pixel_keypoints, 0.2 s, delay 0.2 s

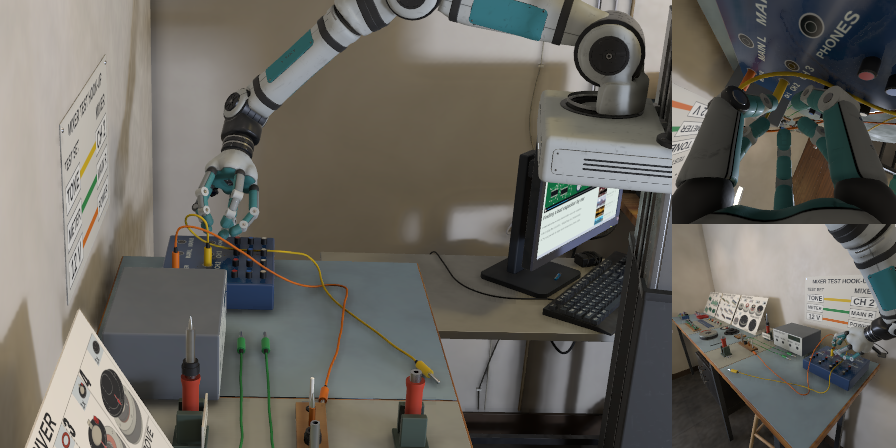R -211 3 1997, -15 87 -46, 90 -7 -43, 34, tips 0 -25 146, 26 -8 146, 15 20 147, -15 20 146, -24 -8 147. Camera 853, 5 -93 -36

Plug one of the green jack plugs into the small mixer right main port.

R432388482399473493423475486t500496500i501499500m502503500r498502500l499499500
